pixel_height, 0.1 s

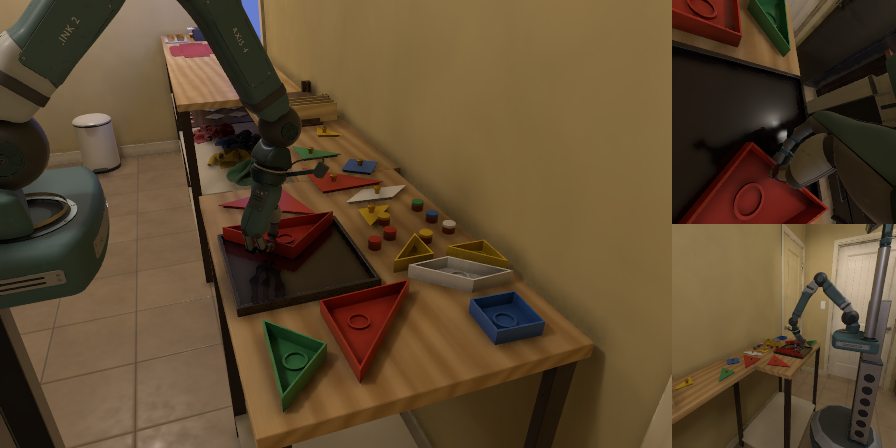R -135 503 827, 4 93 38, -49 35 -80, 0, tips 14 33 125, 21 45 118, 5 47 118. Base. Camera 532, 0 48 88, 100 1 0

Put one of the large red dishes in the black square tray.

R267245028501499499500t502514496i499494496m500498499 B500500500
